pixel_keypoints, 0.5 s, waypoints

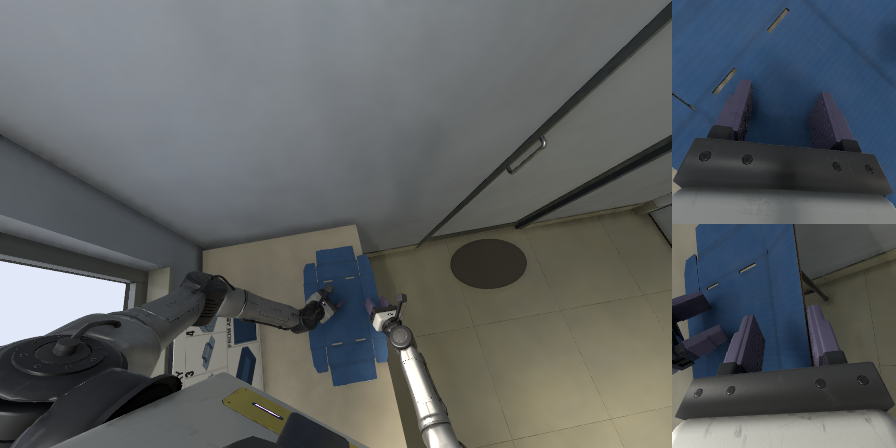R 143 285 911, -36 -43 83, 92 1 40, 47. L -8 272 939, 55 -19 81, 65 71 -28, 60. Base. Head 23 69. Camera 998, 0 -36 -93

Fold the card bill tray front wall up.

R554656480529618483542616480 L476631511503621511489596511 B500500500
